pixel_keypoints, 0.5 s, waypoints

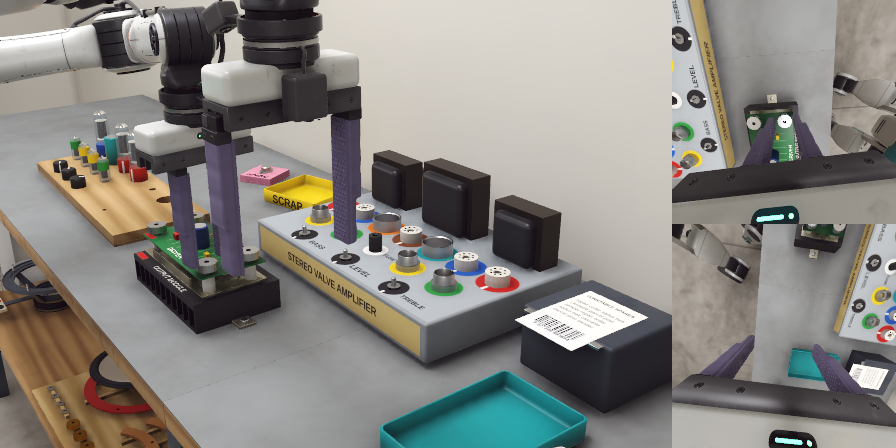R -41 18 703, 3 93 36, 83 -22 52, 108. L -158 34 947, 3 93 37, -78 25 -57, 34. Camera 1288, -3 -93 -36

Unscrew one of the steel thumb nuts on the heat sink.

R448334500 L362411504364554514377548493
